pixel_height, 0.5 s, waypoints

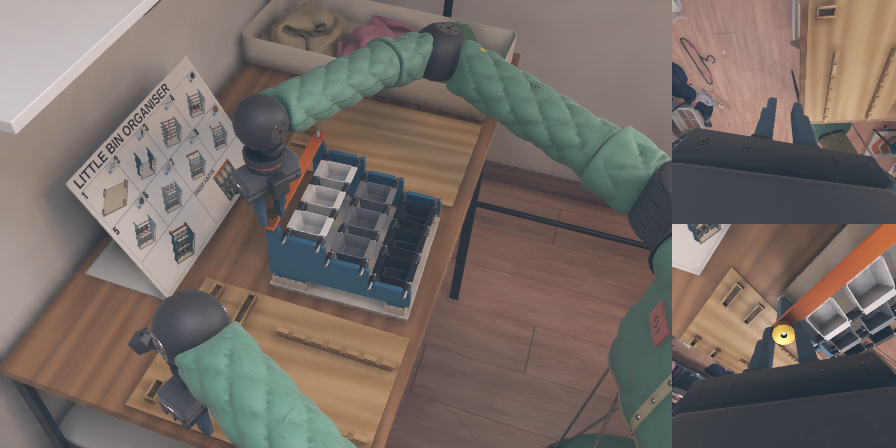R -120 908 879, 1 100 0, 77 0 64, 27. L -170 879 468, 0 100 -1, 60 1 80, 22. Camera 1105, 0 73 69, 100 0 0

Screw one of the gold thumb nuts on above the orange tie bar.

R270205215500500500513 L217385249500479500500
